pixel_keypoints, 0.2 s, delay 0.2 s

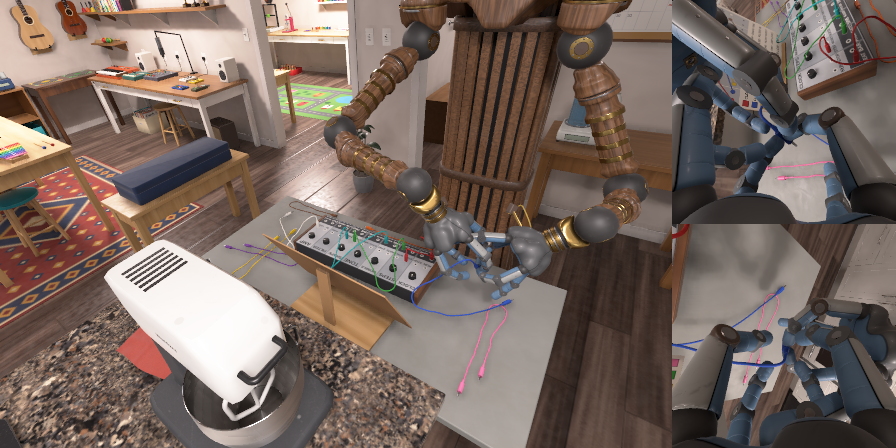R 359 102 915, 63 69 37, 40 13 -91, 52, tips 0 -36 179, 35 0 179, 0 36 179, -36 0 179. L 374 119 927, -75 42 51, 20 -60 78, 4, tips 0 10 162, 115 0 177, 0 -13 162, -116 0 177. Base. Camera 879, -9 -80 -59

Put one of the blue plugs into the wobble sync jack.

R611509499626552493643559506t500507500i494500500m500494500r505500500 L684540500638563497639568503t500479479i500500500m500534465r500500499 B500500500
